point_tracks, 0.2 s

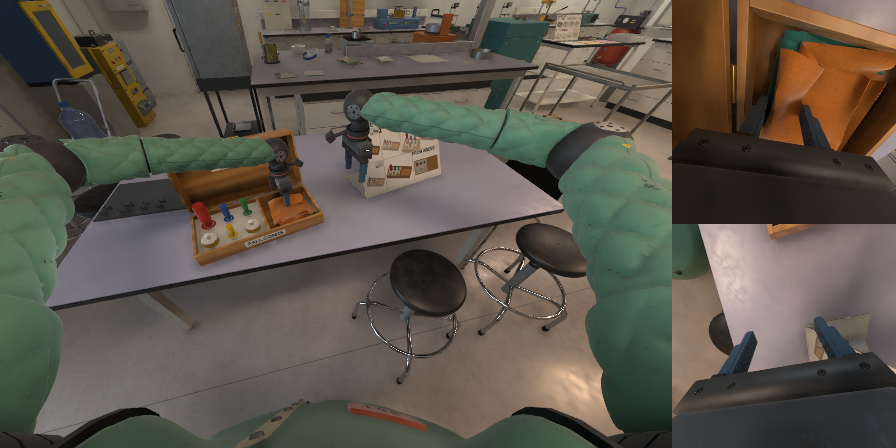R 65 -177 764, 0 69 73, -45 -65 61, 81. L -202 -98 897, 0 69 72, 45 65 -62, 45. Base. Head 0 46. Camera 622, 0 -69 -72
0: (356.3, 137.1, 0.677)
1: (361.7, 178.8, 0.733)
2: (346.8, 163.8, 0.795)
10: (279.1, 173.0, 0.810)
11: (287.1, 203.3, 0.877)
12: (282.1, 193.9, 0.917)
base: (0.000, 0.000, 0.000)
head: (-0.001, 0.798)

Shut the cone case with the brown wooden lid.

0: (356.3, 137.1, 0.677)
1: (361.7, 178.8, 0.733)
2: (346.9, 163.8, 0.795)
10: (278.9, 172.6, 0.809)
11: (287.2, 203.5, 0.873)
12: (281.7, 193.2, 0.918)
